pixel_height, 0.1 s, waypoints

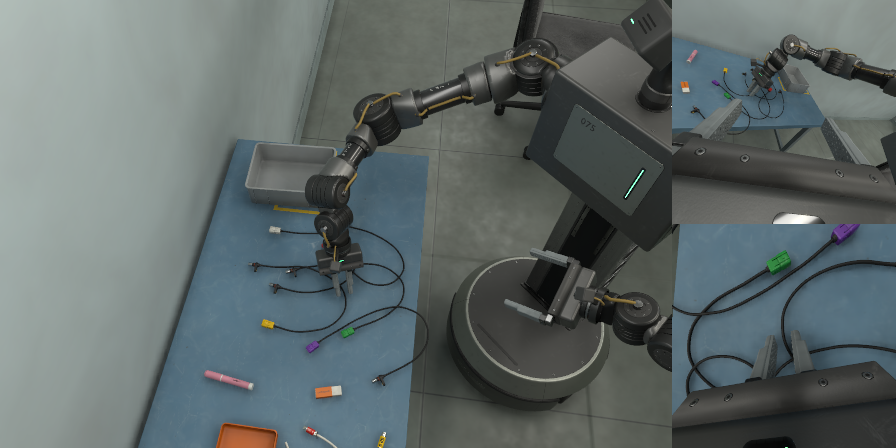R -28 1316 669, 9 90 -42, -98 0 -20, 21. L 337 1021 537, -77 30 56, 52 -22 83, 110. Camera 1342, -3 83 55, 100 4 0

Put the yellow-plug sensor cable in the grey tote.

R343290022500501500500 L523278321
